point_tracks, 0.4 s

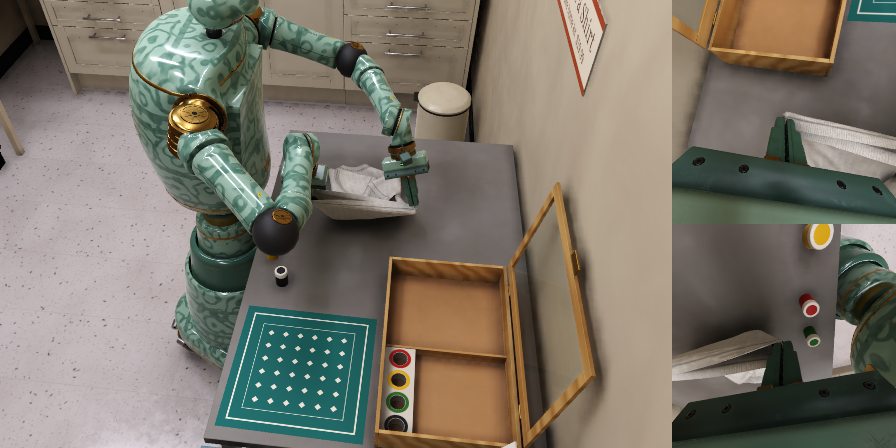R -74 -77 1623, 3 45 89, -99 -12 9, 2. L 199 -60 1607, 24 92 31, -94 15 30, 2. Base. Camera 1261, -1 -69 -72
0: (303.0, 169.2, 1.515)
1: (310.6, 193.8, 1.622)
2: (302.3, 192.8, 1.624)
10: (402.8, 155.2, 1.570)
11: (408.2, 200.3, 1.611)
12: (416.6, 199.0, 1.604)
base: (0.000, 0.000, 0.000)

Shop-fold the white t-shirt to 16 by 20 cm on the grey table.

0: (301.2, 184.5, 1.525)
1: (308.2, 209.3, 1.630)
2: (300.5, 208.3, 1.632)
10: (399.5, 171.4, 1.580)
11: (405.7, 216.1, 1.618)
12: (413.6, 214.8, 1.611)
